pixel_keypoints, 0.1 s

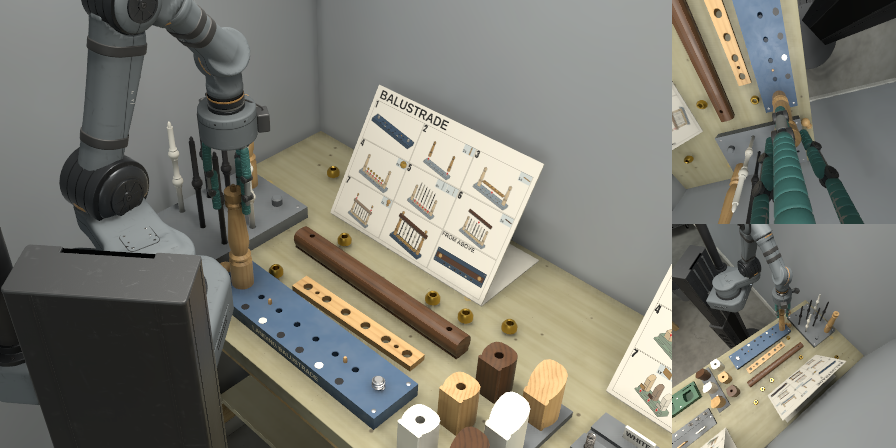R -186 -46 1643, 0 78 62, -28 60 -75, 50. Base. Camera 2083, -1 -78 -63

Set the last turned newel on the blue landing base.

R392362490405426493389463490 B500500500
